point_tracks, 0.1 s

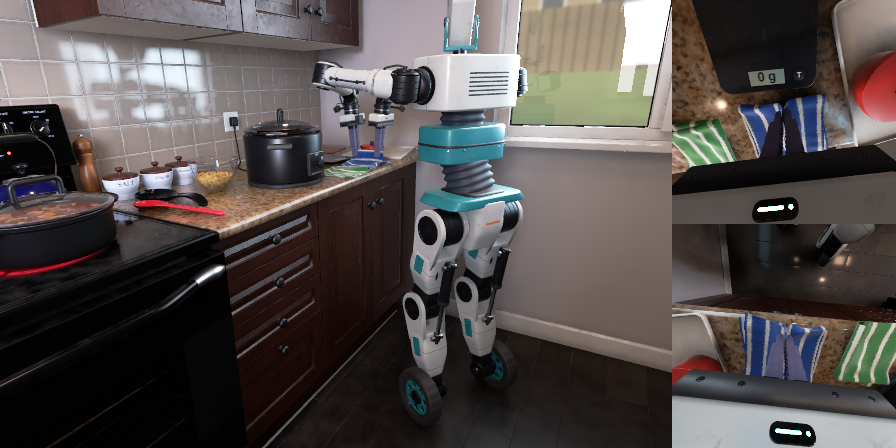R 175 -291 1750, -6 93 36, -58 26 -77, 4. L 87 -304 1812, 12 96 25, 59 -27 76, 5. Base. Camera 1226, -3 -95 -31
0: (379.8, 123.9, 1.707)
1: (378.4, 152.8, 1.759)
2: (375.6, 153.5, 1.741)
10: (352.1, 124.2, 1.782)
11: (356.7, 152.1, 1.822)
12: (353.5, 152.9, 1.802)
base: (0.000, 0.000, 0.000)

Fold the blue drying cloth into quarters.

0: (379.8, 122.4, 1.705)
1: (378.1, 151.4, 1.756)
2: (375.7, 152.0, 1.741)
10: (352.1, 122.9, 1.781)
11: (356.4, 150.9, 1.819)
12: (353.7, 151.6, 1.802)
